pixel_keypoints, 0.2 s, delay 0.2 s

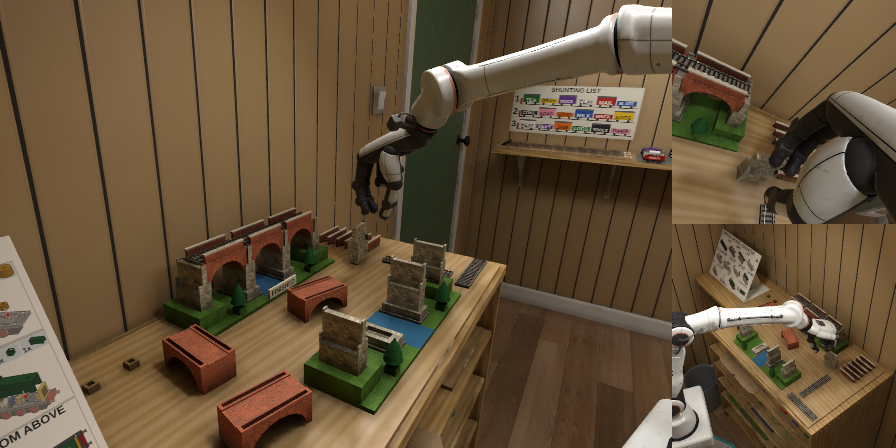R 90 -35 940, -4 94 35, -62 -29 73, 23, tips 21 44 176, 34 89 178, 8 89 178, -14 57 94, -31 56 85. Base. Camera 417, 2 -95 -32

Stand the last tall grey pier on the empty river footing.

R529395542535477544516470534t500500500i500500500m500500500r500500500l500500500 B500500500
